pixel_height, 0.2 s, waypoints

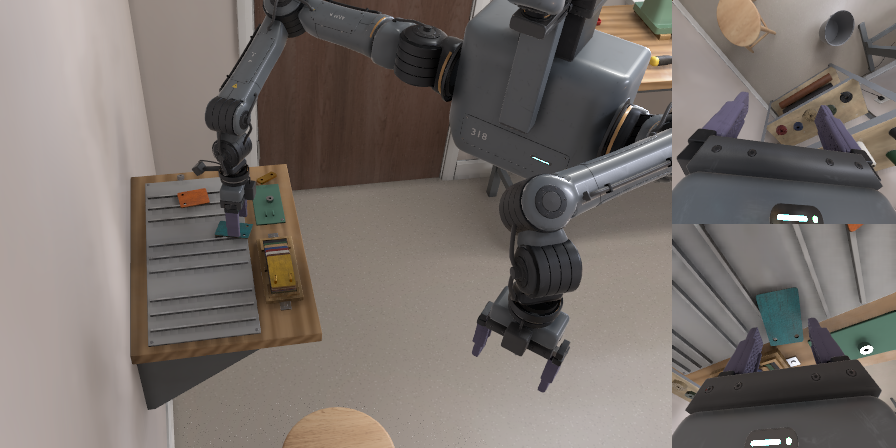R -173 1298 1285, 2 99 -11, 14 11 98, 65. L 299 919 640, 0 100 0, 83 0 -56, 94. Base. Camera 1331, 3 71 70, 100 -5 0

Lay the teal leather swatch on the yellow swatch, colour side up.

R237225020 L511361412 B500500500
